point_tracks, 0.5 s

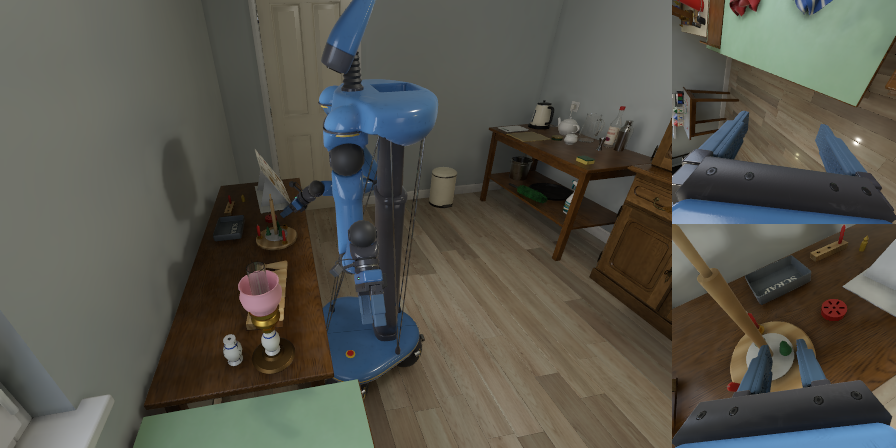R -254 -58 1658, -73 48 49, 23 -50 84, 36. L 94 243 842, 11 97 -21, -20 23 95, 94. Base. Camera 1668, -5 -86 -50
0: (300.5, 199.0, 1.600)
1: (282.1, 214.1, 1.635)
2: (286.1, 208.8, 1.682)
10: (366.2, 271.6, 0.867)
11: (365.7, 318.1, 0.896)
12: (379.6, 320.1, 0.787)
base: (0.000, 0.000, 0.000)

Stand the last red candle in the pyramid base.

0: (285.1, 191.4, 1.652)
1: (269.1, 203.0, 1.715)
2: (276.3, 198.7, 1.755)
10: (366.0, 271.5, 0.867)
11: (365.5, 318.1, 0.896)
12: (379.4, 320.0, 0.787)
